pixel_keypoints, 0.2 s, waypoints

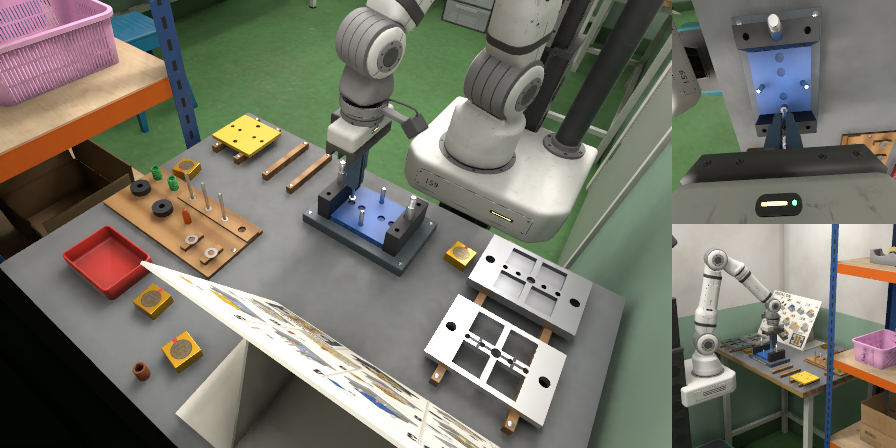R 31 -77 689, -6 67 74, -58 58 -57, 5. Camera 545, 6 -67 -74

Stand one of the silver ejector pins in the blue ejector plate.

R525341505521428502515438506
